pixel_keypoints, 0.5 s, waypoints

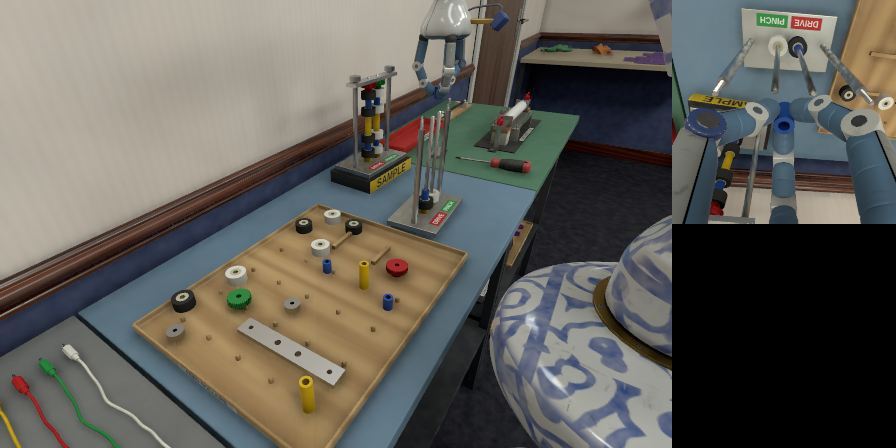R 199 -260 734, 3 86 51, -85 29 -43, 10, tips 0 -12 146, 11 7 146, -13 7 146. Base. Camera 1220, -4 -85 -52

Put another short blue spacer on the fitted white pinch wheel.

R611203516607305513600307519t500508496i490494494m510494494 B500500500
